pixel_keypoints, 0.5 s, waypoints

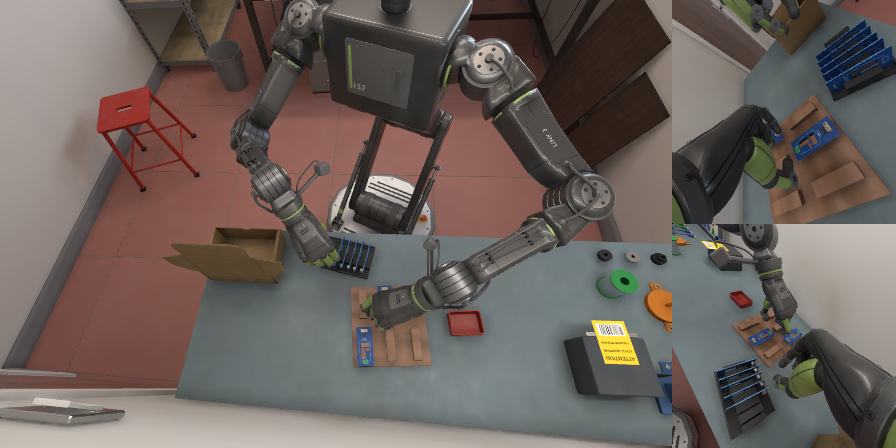R -7 66 741, 33 40 85, 42 74 -52, 5, tips 15 33 125, 15 61 126, 6 44 74, -9 40 66, -21 39 60. L 120 213 744, 6 60 80, 100 -3 -5, 26, tips 16 -18 107, 16 -76 107, 6 -43 74, -10 -41 66, -21 -39 60. Base. Camera 813, -8 -46 -88

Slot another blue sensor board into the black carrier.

R476512501493533503499549498t500500500i500500500m500500500r500500500l501500499 L553609548559638542538639542t501501501i500500500m500500500r500500500l500500500 B500500500
